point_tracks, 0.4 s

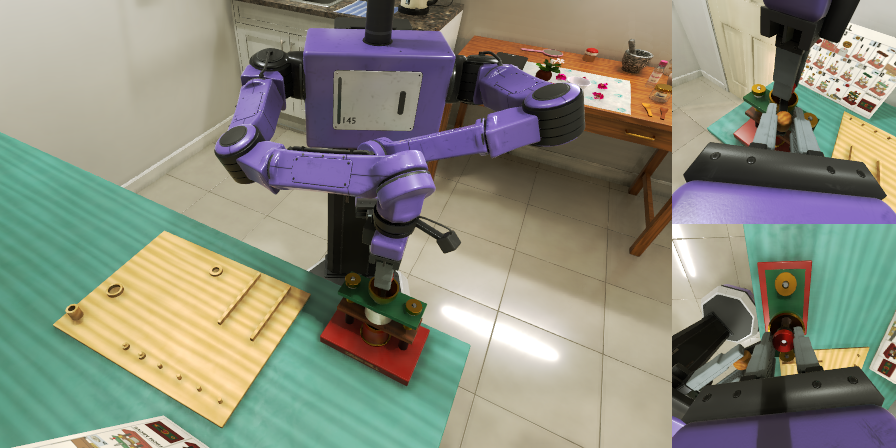R 89 89 682, -2 72 69, -34 65 -68, 29. L 88 44 735, 0 90 -44, -100 -1 -2, 22. Base. Camera 1553, 2 -72 -69
0: (393.1, 224.9, 0.599)
1: (387.8, 263.2, 0.699)
2: (381.1, 283.4, 0.666)
10: (378.0, 192.0, 0.788)
11: (369.9, 245.6, 0.735)
12: (391.8, 245.9, 0.735)
base: (0.000, 0.000, 0.000)

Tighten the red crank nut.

0: (392.9, 224.8, 0.600)
1: (390.1, 272.3, 0.684)
2: (379.2, 273.7, 0.681)
